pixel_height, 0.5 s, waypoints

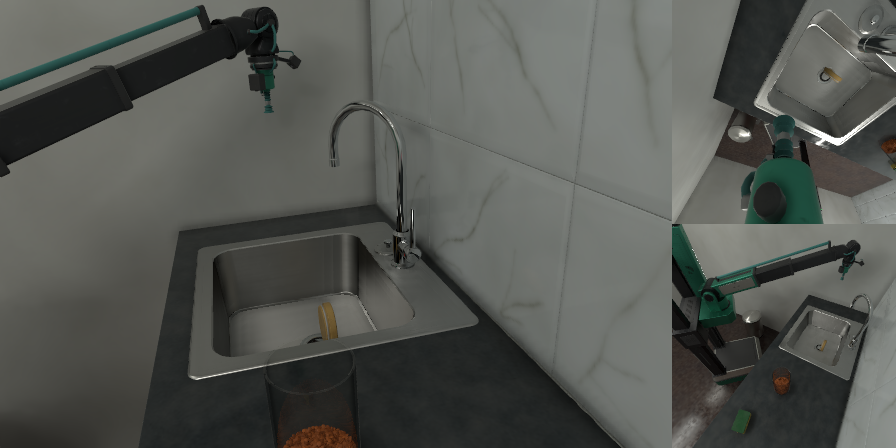R -168 158 1162, 0 100 0, 85 0 -53, 40. Camera 661, -2 36 93, 100 6 0

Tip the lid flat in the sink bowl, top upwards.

R271121483
